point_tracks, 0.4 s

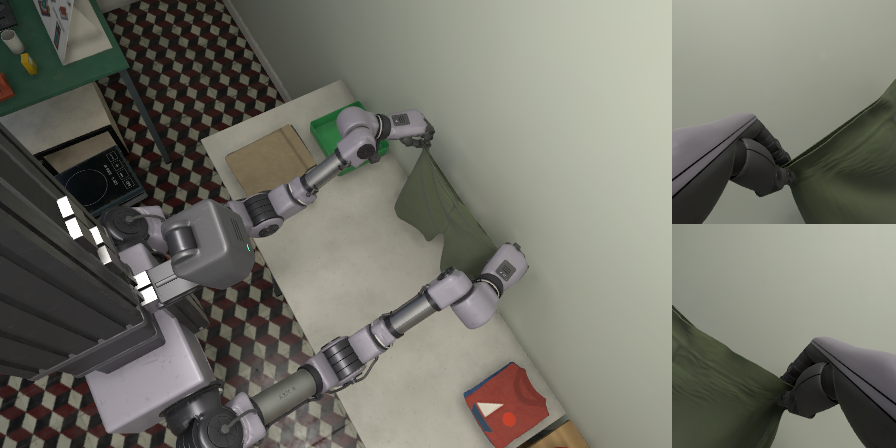R 403 70 1249, 30 -11 95, 62 -74 -28, 0, tips 10 43 124, 21 50 126, 5 54 127, -11 47 121, -28 48 109. L 234 -212 1353, 52 27 81, -83 38 41, 0, tips 15 -38 125, 21 -51 126, 5 -51 127, -11 -47 122, -28 -48 109. Base. Camera 1641, 6 -37 -93
0: (501.7, 260.5, 1.135)
1: (498.4, 254.8, 1.252)
2: (504.2, 248.8, 1.246)
3: (0.010, 0.043, 0.124)
4: (0.021, 0.050, 0.126)
5: (0.005, 0.054, 0.127)
6: (-0.011, 0.047, 0.121)
7: (-0.028, 0.048, 0.109)
10: (405.4, 122.9, 1.256)
11: (420.8, 143.9, 1.357)
12: (427.7, 140.5, 1.349)
13: (0.015, -0.038, 0.125)
14: (0.021, -0.051, 0.126)
15: (0.005, -0.051, 0.127)
16: (-0.011, -0.047, 0.122)
17: (-0.028, -0.048, 0.109)
base: (0.000, 0.000, 0.000)

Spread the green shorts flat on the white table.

0: (472.4, 280.2, 1.179)
1: (470.5, 274.1, 1.296)
2: (476.1, 268.3, 1.291)
3: (0.023, 0.088, 0.094)
4: (0.019, 0.022, 0.110)
5: (0.005, 0.036, 0.117)
6: (-0.011, 0.047, 0.122)
7: (-0.029, 0.049, 0.109)
10: (381.9, 145.8, 1.299)
11: (397.1, 165.0, 1.402)
12: (403.7, 161.9, 1.394)
13: (0.023, -0.086, 0.095)
14: (0.019, -0.022, 0.110)
15: (0.005, -0.034, 0.117)
16: (-0.011, -0.048, 0.122)
17: (-0.028, -0.049, 0.109)
